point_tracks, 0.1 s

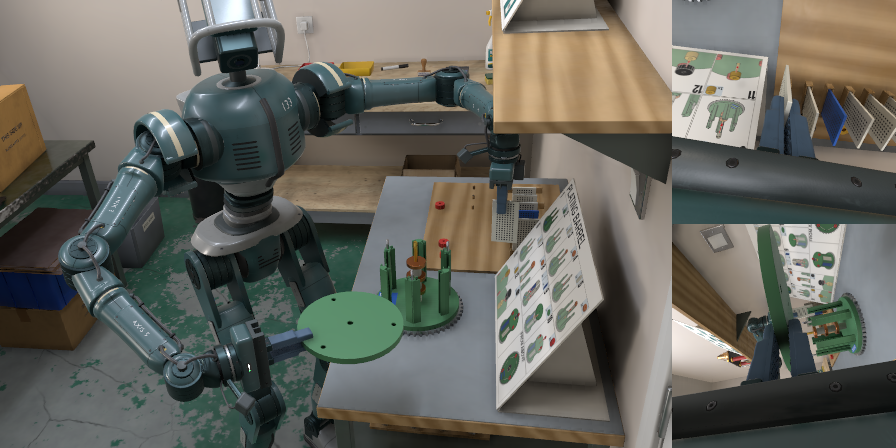R -52 198 1107, 92 -24 30, 6 86 50, 12. L 374 -38 1462, 9 86 50, 31 -50 81, 3. Base. Camera 905, -8 -86 -50
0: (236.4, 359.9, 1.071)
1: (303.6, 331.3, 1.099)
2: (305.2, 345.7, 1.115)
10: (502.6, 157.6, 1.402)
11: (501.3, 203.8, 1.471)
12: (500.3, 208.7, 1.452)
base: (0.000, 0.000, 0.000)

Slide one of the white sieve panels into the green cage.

0: (236.4, 359.9, 1.071)
1: (303.8, 333.4, 1.102)
2: (304.9, 342.6, 1.112)
10: (481.5, 153.0, 1.395)
11: (481.1, 199.9, 1.462)
12: (479.0, 204.1, 1.447)
